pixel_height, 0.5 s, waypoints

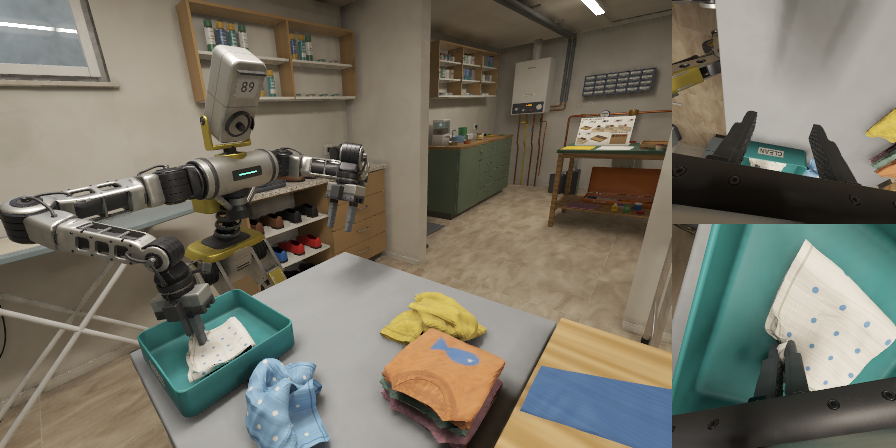R -337 433 568, 14 99 -1, 99 -14 -8, 5. L -11 289 854, -24 94 -24, 71 0 -70, 60. Base. Camera 460, -2 31 95, 100 7 0

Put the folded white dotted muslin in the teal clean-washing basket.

R198339024501500509507 L338225171 B500500500
